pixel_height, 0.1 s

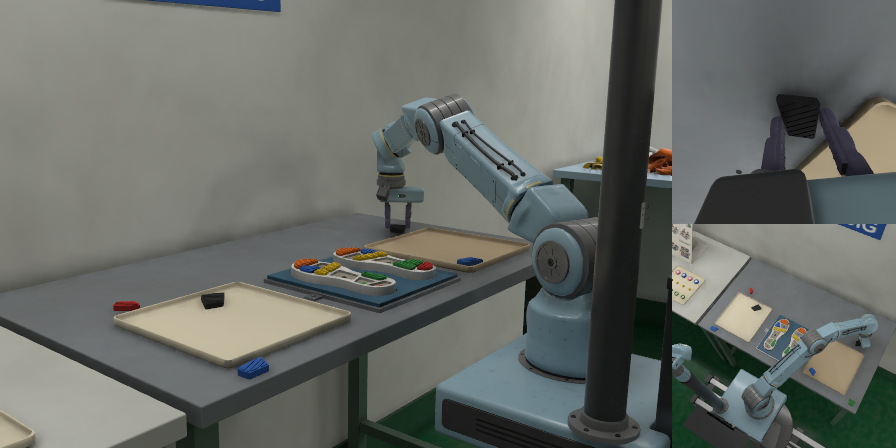R 133 356 1738, 0 100 0, 100 0 -6, 36. Base. Camera 382, 0 20 98, 100 0 0

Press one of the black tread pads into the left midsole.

R389218042500490500492 B500500500
